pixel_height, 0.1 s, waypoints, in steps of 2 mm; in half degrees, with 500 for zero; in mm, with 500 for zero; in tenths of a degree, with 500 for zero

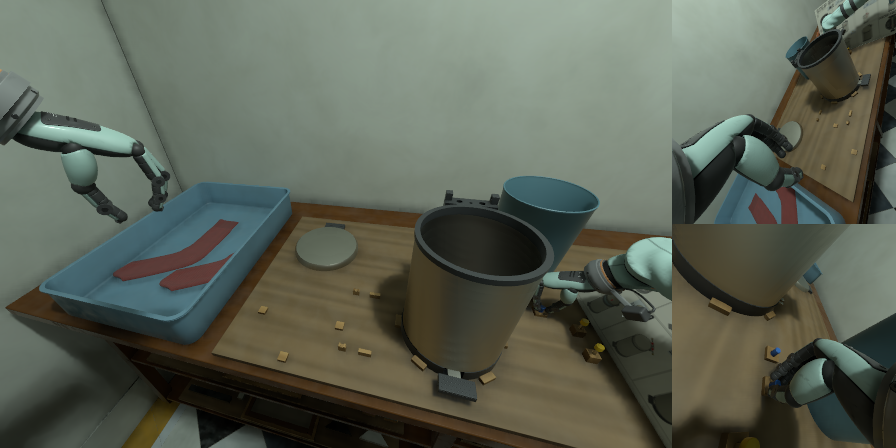R 433 497 375, 0 100 0, -71 0 71, 6, tips 13 29 104, 20 46 106, 5 48 106. L -245 148 270, -1 100 0, -71 0 -71, 24, tips 12 -21 104, 18 -57 106, 3 -57 105. Base. Camera 1334, -3 56 83, 100 5 0

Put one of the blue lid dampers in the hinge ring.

R542305418500498500494t500503499i500496500m500497499 L136206592501501499501t500501500i500499500m500500500 B500501500
